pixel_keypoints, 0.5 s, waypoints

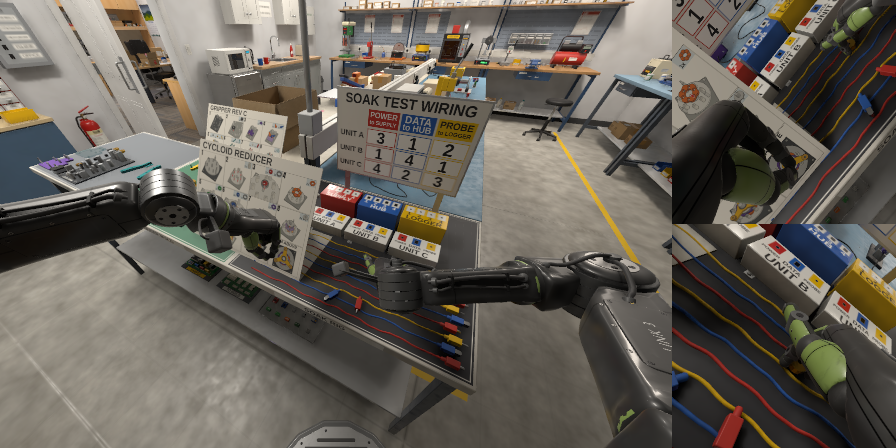R 98 164 570, -10 69 71, 29 -67 69, 0, tips 56 104 74, 20 86 126, 3 114 125, -15 88 122, -40 123 85. L -149 67 494, 0 74 67, -73 46 -51, 0, tips 14 -42 123, 17 -54 125, 6 -44 68, -10 -41 61, -22 -40 55. Base. Head 0 41. Camera 1396, 0 -75 -66

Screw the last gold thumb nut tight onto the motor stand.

R549556506537602504538592504t499501500i499501500m499498501r501500499l500500501 L419481500t501497499i501502499m500500500r500500500l500500500 B500500500 E501500
